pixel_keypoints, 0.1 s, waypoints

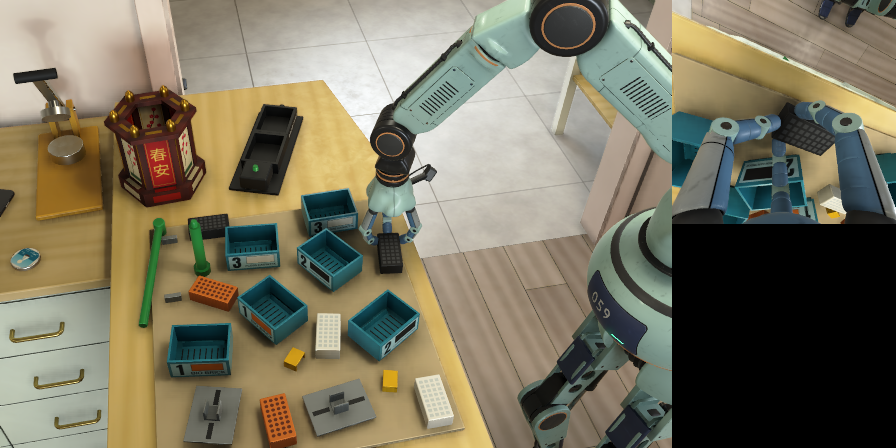R 101 21 1400, 0 71 71, 6 71 -70, 29, tips 0 -13 142, 26 7 147, -26 7 147. Base. Camera 1046, 1 -71 -70

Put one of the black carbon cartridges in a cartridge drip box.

R548450416555501424552524434t500501499i479495492m521495492
